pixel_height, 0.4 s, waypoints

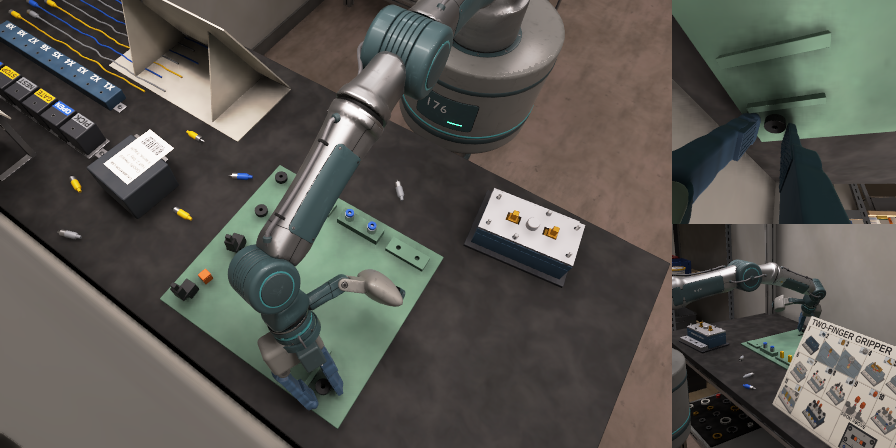R -16 781 139, 35 85 -39, 86 -12 49, 31. Base. Camera 810, -1 87 49, 100 1 0

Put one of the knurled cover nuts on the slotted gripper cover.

R330385026501501500500 B501500500
